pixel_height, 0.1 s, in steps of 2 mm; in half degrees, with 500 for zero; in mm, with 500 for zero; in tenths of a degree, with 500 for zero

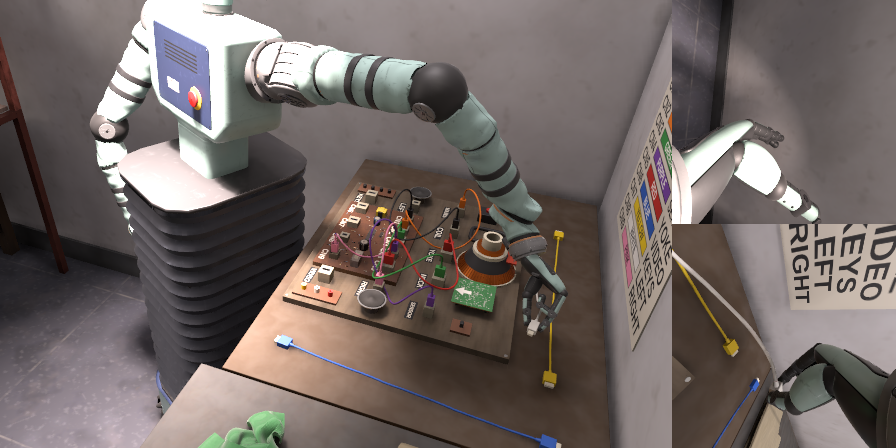R 378 682 712, -33 76 -55, 86 0 -51, 3, tips 13 28 105, 13 51 106, 5 37 54. L -397 902 1445, 70 -35 62, 20 -74 -64, 81, tips 13 10 103, 18 -89 104, 3 -90 105. Base. Camera 1613, 2 56 82, 100 -4 0

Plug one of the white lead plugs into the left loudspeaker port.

R533315470503507498497t499509498i501491497m500500500 L191194356t500500500i500500500m500500500 B500500500
